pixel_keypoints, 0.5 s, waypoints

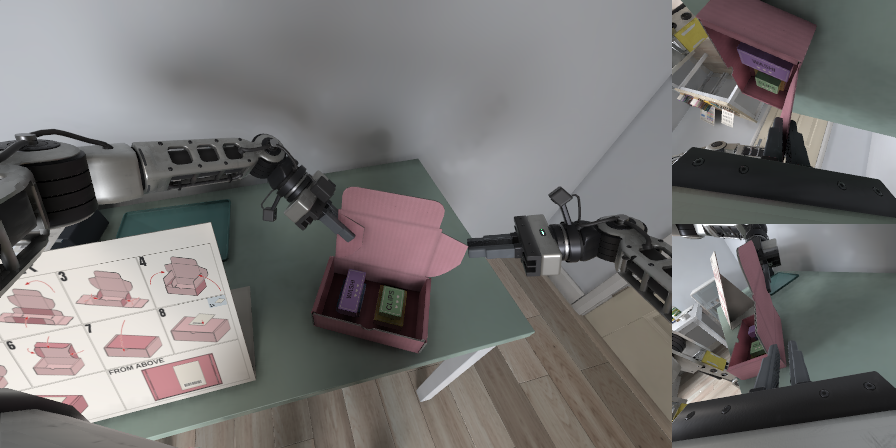R 260 45 561, -92 10 39, 26 -60 76, 13. L 24 16 576, 72 65 24, 28 -59 76, 6. Base. Head 12 50. Camera 589, 0 -64 -77

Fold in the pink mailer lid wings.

R687541462610565445610530486 L465449500513506496510515505 B500500500 E500500
